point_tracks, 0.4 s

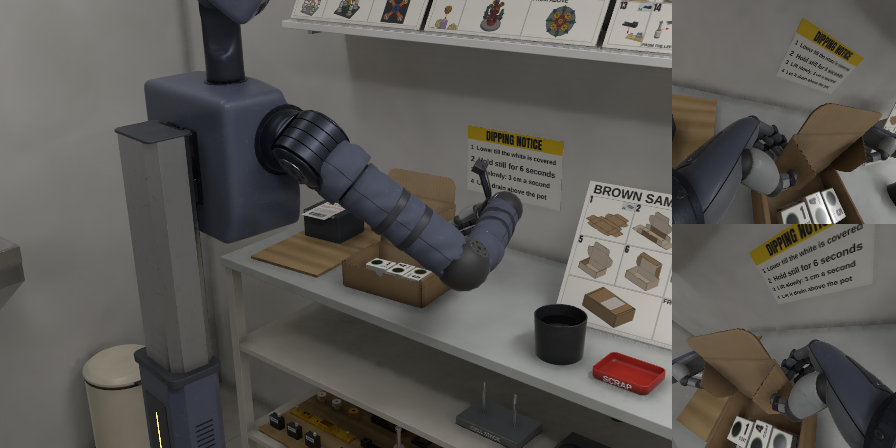R 257 3 2020, -73 33 60, 58 -17 80, 28, tips 15 25 124, 21 68 125, 4 68 126, -13 69 121, -28 71 109. L 114 -30 2128, 62 66 -43, -67 15 -73, 28, tips 15 -25 124, 21 -69 125, 4 -68 125, -13 -69 121, -28 -71 109. Base. Camera 878, -4 -93 -36
0: (492.8, 206.0, 1.948)
1: (443.5, 225.9, 2.001)
2: (453.6, 222.3, 2.039)
3: (0.015, 0.025, 0.124)
4: (0.021, 0.068, 0.125)
5: (0.004, 0.068, 0.126)
6: (-0.013, 0.069, 0.121)
7: (-0.028, 0.071, 0.109)
10: (351.3, 178.4, 2.180)
11: (376.3, 211.7, 2.111)
12: (389.0, 208.9, 2.146)
13: (0.015, -0.025, 0.124)
14: (0.021, -0.069, 0.125)
15: (0.004, -0.068, 0.125)
16: (-0.013, -0.069, 0.121)
17: (-0.028, -0.071, 0.109)
base: (0.000, 0.000, 0.000)

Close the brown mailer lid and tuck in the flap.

0: (488.0, 204.9, 1.948)
1: (439.7, 224.2, 2.007)
2: (450.7, 220.8, 2.043)
3: (0.017, 0.025, 0.124)
10: (353.0, 178.6, 2.170)
11: (380.3, 211.6, 2.104)
12: (392.0, 208.7, 2.141)
13: (0.016, -0.025, 0.124)
